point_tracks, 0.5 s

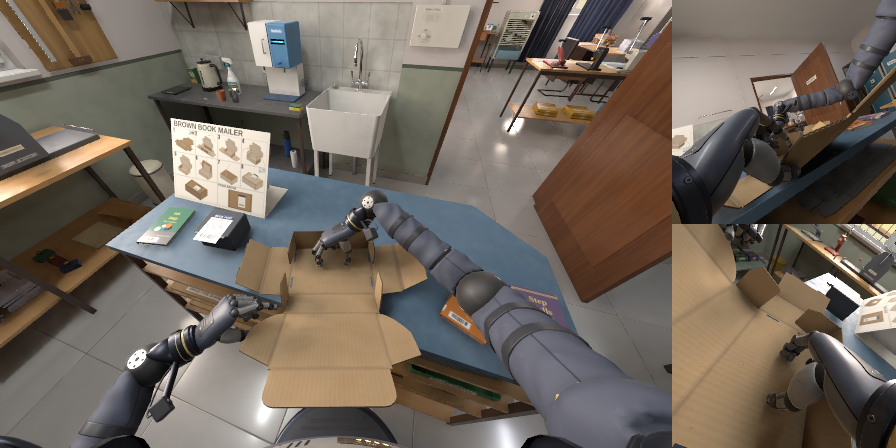R -8 115 684, -2 83 56, -100 -1 -2, 61, tips 15 9 125, 24 85 125, 6 85 125, -10 40 66, -21 39 60. L -149 207 495, 81 16 57, -36 90 25, 30, tips 16 -14 125, 15 -75 126, 6 -43 74, -10 -41 66, -22 -39 60. Base. Head 0 46. Camera 589, 0 -70 -72
0: (332.9, 228.6, 0.617)
1: (345.6, 260.6, 0.685)
2: (319.0, 260.4, 0.684)
3: (0.015, 0.009, 0.125)
4: (0.024, 0.085, 0.125)
5: (0.006, 0.085, 0.125)
6: (-0.010, 0.040, 0.066)
7: (-0.021, 0.039, 0.060)
10: (206.0, 321.8, 0.426)
11: (264.4, 325.6, 0.501)
12: (270.8, 307.7, 0.489)
13: (0.016, -0.014, 0.125)
14: (0.015, -0.075, 0.126)
15: (0.006, -0.043, 0.074)
16: (-0.010, -0.041, 0.066)
17: (-0.022, -0.039, 0.060)
base: (0.000, 0.000, 0.000)
head: (-0.001, 0.800)

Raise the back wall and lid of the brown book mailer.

0: (332.5, 231.1, 0.626)
1: (346.9, 262.5, 0.692)
2: (318.6, 262.7, 0.692)
3: (0.015, 0.008, 0.124)
5: (0.004, 0.095, 0.127)
10: (215.0, 273.8, 0.461)
11: (268.1, 294.8, 0.508)
12: (273.5, 281.0, 0.512)
13: (0.014, -0.022, 0.123)
14: (0.015, -0.076, 0.126)
16: (-0.010, -0.041, 0.067)
17: (-0.021, -0.039, 0.060)
